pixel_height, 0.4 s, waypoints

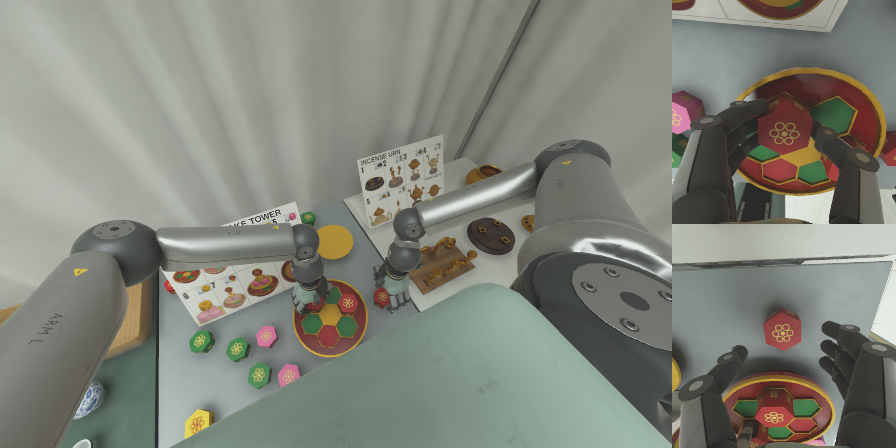R 161 699 272, 0 100 1, 47 1 -88, 84, tips 0 -52 145, 23 50 146, 0 50 147, -23 50 147. L -69 705 245, -1 100 0, 91 1 42, 52, tips 0 36 145, 23 -27 146, 0 -33 146, -23 -31 147. Base. Camera 788, 0 79 61, 100 0 0

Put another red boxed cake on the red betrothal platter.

R382296033500500500501t500500500i500500500m500500500r500500500 L313299084500500500485t500493499i500501500m500507499r500505499 B500500500
